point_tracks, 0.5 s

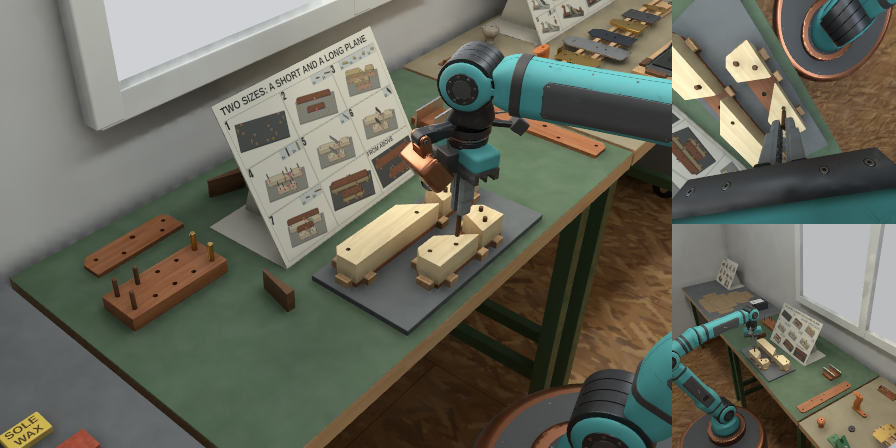R 200 -31 1281, 2 81 59, 48 52 -71, 7. Base. Camera 1730, -1 -80 -60
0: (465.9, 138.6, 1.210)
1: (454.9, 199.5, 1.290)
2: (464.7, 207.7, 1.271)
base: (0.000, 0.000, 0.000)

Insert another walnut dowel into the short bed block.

0: (462.9, 150.3, 1.222)
1: (454.5, 210.9, 1.301)
2: (461.7, 217.1, 1.287)
